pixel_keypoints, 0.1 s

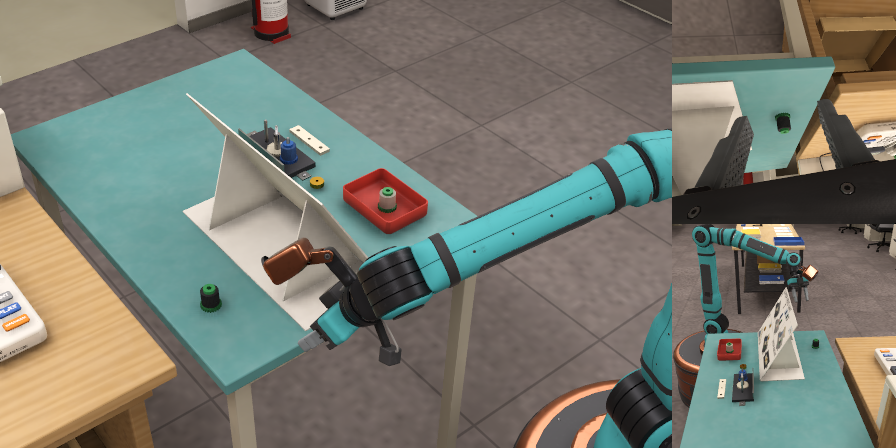R -25 165 1468, -47 38 80, -61 52 -60, 57. Base. Camera 2012, -1 -77 -64

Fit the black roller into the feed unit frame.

R478614517464625517429662521 B500500500
